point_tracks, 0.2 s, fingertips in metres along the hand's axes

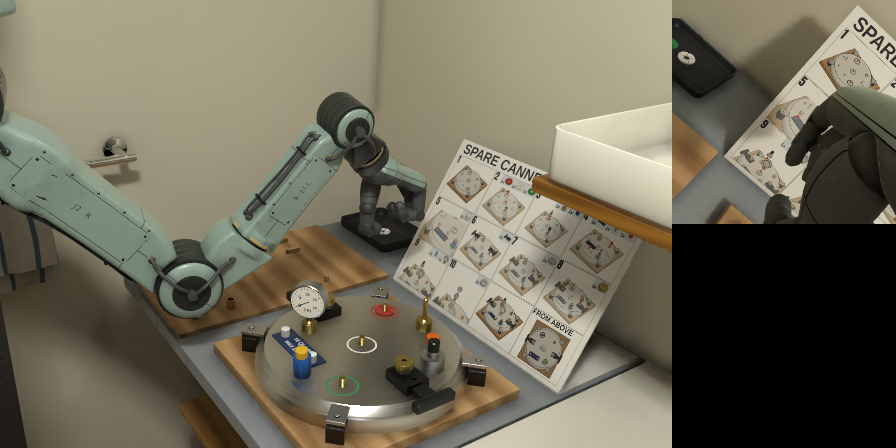R 91 13 1318, -2 91 42, 76 -26 59, 19, tips 22 30 129, 23 83 131, 7 53 90, -13 49 80. Base. Camera 696, 3 -91 -41
0: (390.3, 166.2, 1.267)
1: (378.8, 233.4, 1.306)
2: (394.9, 227.5, 1.329)
3 thumb: (0.022, 0.030, 0.129)
4 index: (0.023, 0.083, 0.131)
5 middle: (0.007, 0.053, 0.090)
6 ring: (-0.013, 0.049, 0.080)
base: (0.000, 0.000, 0.000)

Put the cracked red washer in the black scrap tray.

0: (390.2, 190.7, 1.237)
1: (377.7, 258.7, 1.275)
2: (395.0, 252.9, 1.297)
5 middle: (0.008, 0.053, 0.089)
6 ring: (-0.014, 0.049, 0.079)
